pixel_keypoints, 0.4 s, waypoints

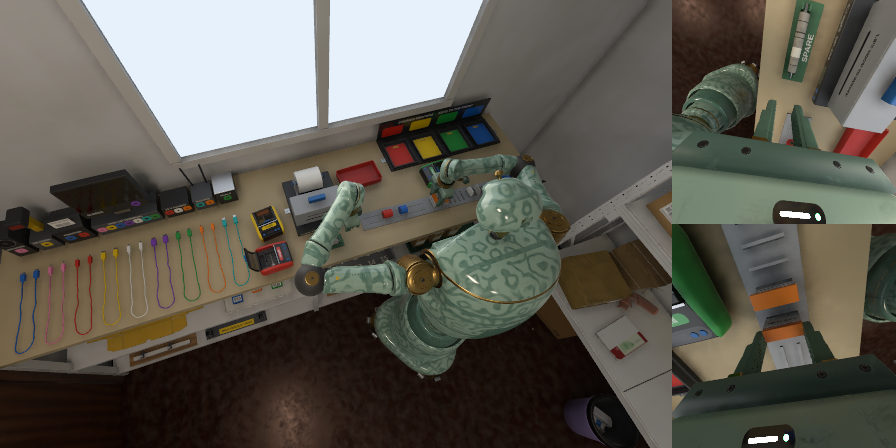R 435 -112 1389, -3 46 89, 29 85 -43, 51. L 39 4 1173, -3 46 89, -30 -85 43, 23. Base. Camera 2043, 3 -45 -89

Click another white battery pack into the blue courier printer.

R616418442602436445608454448 L512476500 B500500500
